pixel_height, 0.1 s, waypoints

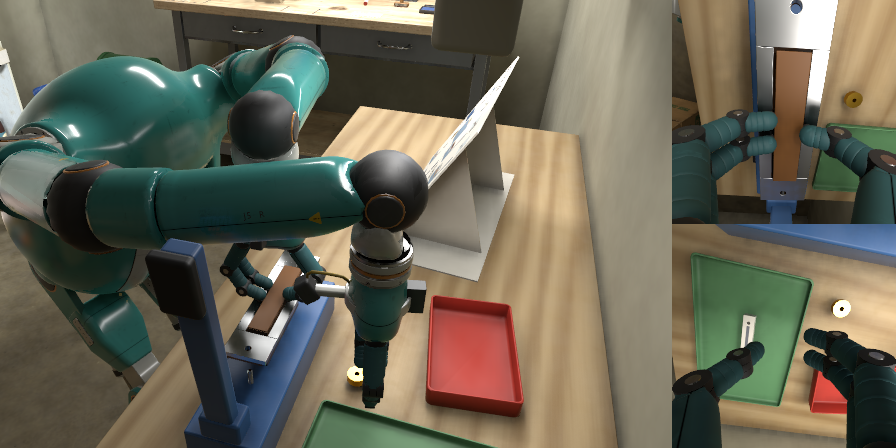R 47 473 421, -1 100 1, 6 -1 100, 36, tips 0 -27 146, 12 26 146, -12 26 147. L -71 466 544, 0 100 0, 96 0 -28, 18, tips 0 22 131, 12 -14 132, -12 -14 131. Base. Camera 588, 1 55 84, 100 -2 0

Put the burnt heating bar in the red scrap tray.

R360361117500528500493t500505499i500497500m500495499 L269278122500514500486t500490494i500506497m500509495 B500500500
